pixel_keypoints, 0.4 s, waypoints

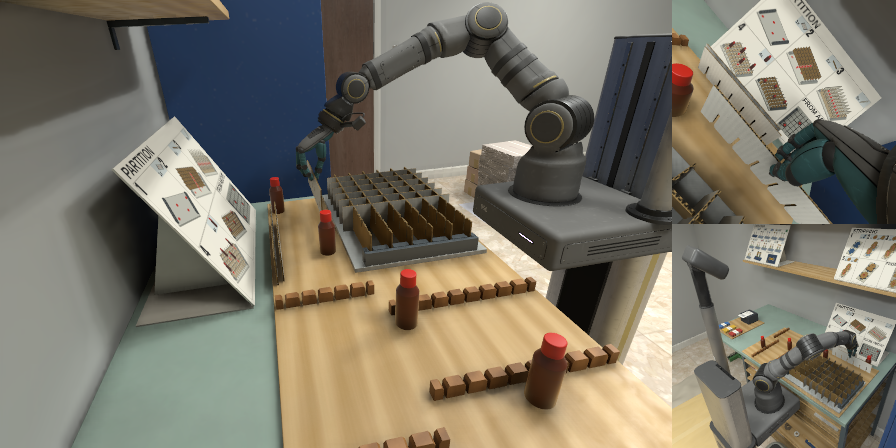R -54 -115 877, 5 90 44, -97 15 -20, 0, tips 13 33 105, 18 44 104, 3 44 105. Base. Camera 402, -5 -90 -44

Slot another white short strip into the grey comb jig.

R484329464491407469484410464t500514495i499492497m501495498 B500500500
